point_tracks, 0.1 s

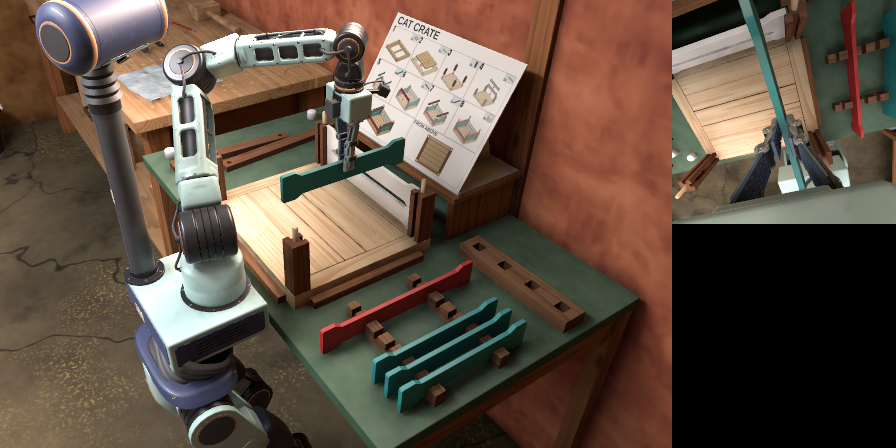R 23 -146 1407, -2 80 60, 55 52 -66, 10. Base. Camera 1001, 0 -81 -58
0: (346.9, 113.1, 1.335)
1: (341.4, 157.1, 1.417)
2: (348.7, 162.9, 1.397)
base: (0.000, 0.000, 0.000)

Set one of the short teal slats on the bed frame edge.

0: (332.2, 103.1, 1.379)
1: (328.3, 146.8, 1.459)
2: (332.9, 150.5, 1.446)
